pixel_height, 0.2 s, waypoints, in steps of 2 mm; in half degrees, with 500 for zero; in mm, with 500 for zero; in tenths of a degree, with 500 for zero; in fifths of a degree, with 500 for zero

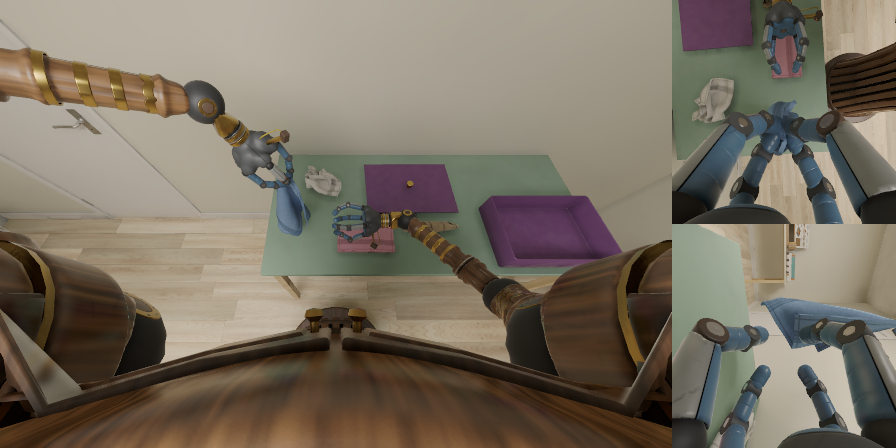R 5 820 437, -100 9 0, -6 -70 71, 60, tips 0 -39 179, 40 0 179, 0 40 179, -40 0 179. L -160 556 448, 43 91 0, 59 -27 -76, 3, tips 0 11 176, 13 0 177, 6 -11 176, -11 1 176. Base. Head 0 62. Camera 1787, 0 89 47, 100 0 0

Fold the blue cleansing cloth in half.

R336222483500500500501t500501500i499500500m500499500r501500500 L284179615500500500497t500488491i476499484m494522485r522499485 B500500500 E501500
